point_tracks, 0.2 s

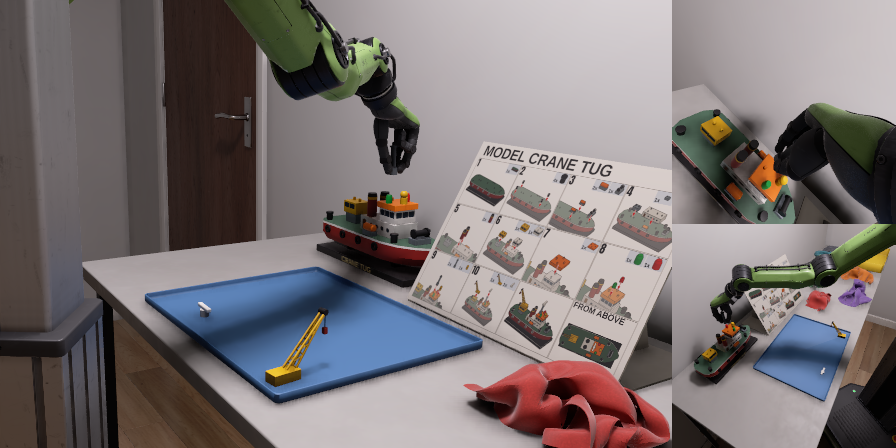R 108 -110 1405, -1 98 21, 69 -15 71, 8, tips 15 35 124, 23 59 125, 6 58 125, -10 43 56. Base. Camera 397, 2 -98 -22
0: (393.2, 101.2, 1.379)
1: (387.0, 165.9, 1.395)
2: (396.4, 164.5, 1.415)
3: (0.015, 0.035, 0.124)
4: (0.023, 0.059, 0.125)
5: (0.006, 0.058, 0.125)
6: (-0.010, 0.043, 0.056)
base: (0.000, 0.000, 0.000)

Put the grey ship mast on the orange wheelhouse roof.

0: (393.0, 108.3, 1.382)
1: (388.2, 172.6, 1.400)
2: (394.8, 171.6, 1.415)
3: (0.016, 0.052, 0.118)
4: (0.022, 0.051, 0.122)
5: (0.006, 0.050, 0.121)
